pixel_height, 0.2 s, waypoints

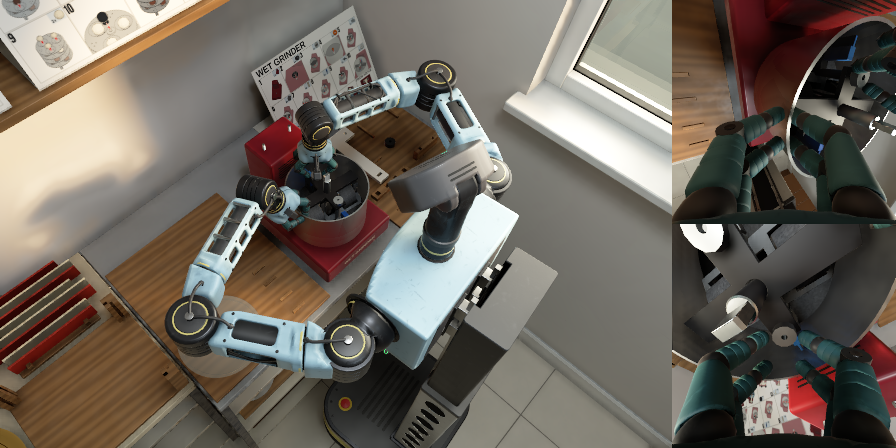R -44 1087 836, -2 98 19, -99 0 -10, 29, tips 18 -23 131, 19 22 131, -19 21 131, -19 -21 131. L -87 1099 703, 32 88 34, 61 -47 64, 0, tips 19 7 131, 19 -6 130, -19 -7 130, -19 7 130. Base. Camera 1311, 1 85 52, 100 -1 0

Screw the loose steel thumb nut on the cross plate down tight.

R315167222500489500493t500504500i500495500m500496500r500504500 L296212214500500499500t500480489i499526484m499525485r500468476 B500500500
